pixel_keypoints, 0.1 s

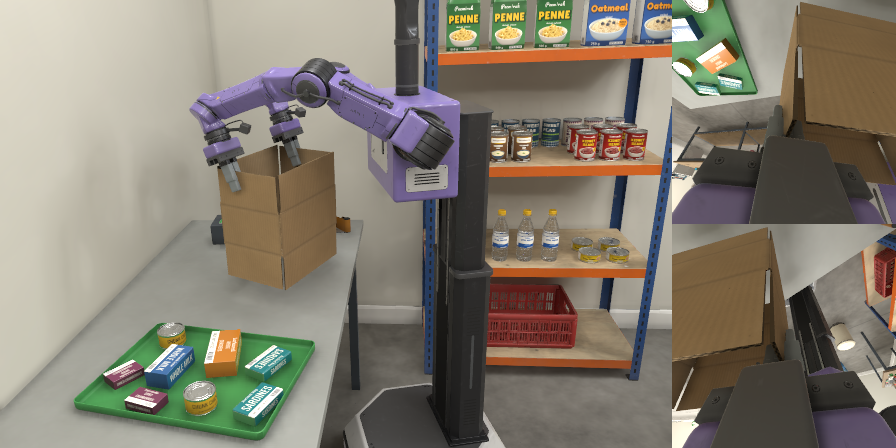R -117 -192 1761, 34 93 15, 52 -32 79, 7. L -261 -101 1534, 34 93 15, 52 -32 79, 7. Base. Camera 777, -4 -94 -35

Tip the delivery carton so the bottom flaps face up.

R447349501459405502462403498 L384377500404440499399443503
